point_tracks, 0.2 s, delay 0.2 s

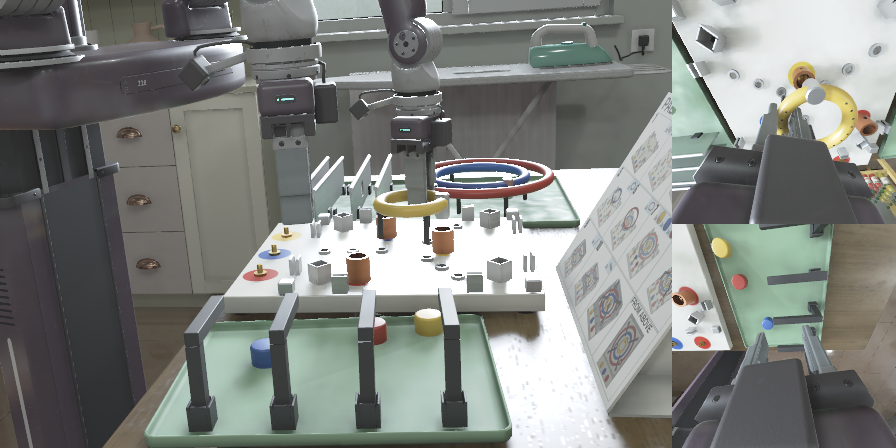R -38 -20 731, 7 96 28, 2 28 -96, 50. L 127 -41 1108, 7 96 28, -47 28 -84, 21. Base. Camera 383, -7 -96 -28
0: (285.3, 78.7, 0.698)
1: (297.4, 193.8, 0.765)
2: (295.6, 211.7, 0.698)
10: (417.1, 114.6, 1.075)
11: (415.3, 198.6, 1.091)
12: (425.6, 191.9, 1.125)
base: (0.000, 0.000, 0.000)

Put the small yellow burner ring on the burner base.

0: (285.1, 78.5, 0.698)
1: (297.1, 193.5, 0.765)
2: (295.2, 211.4, 0.698)
10: (416.3, 119.1, 1.077)
11: (417.4, 201.2, 1.100)
12: (422.5, 197.9, 1.117)
